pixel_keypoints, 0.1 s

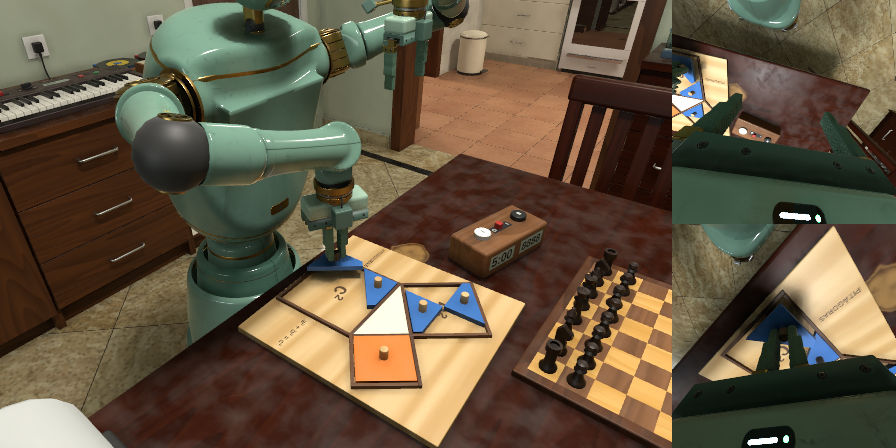R -1 52 905, 2 84 54, 93 -22 31, 12. L 144 -307 1013, 1 84 54, 61 -43 66, 110. Base. Camera 592, -1 -84 -54

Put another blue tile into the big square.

R497458501494544503504540499 L572187500 B500500500
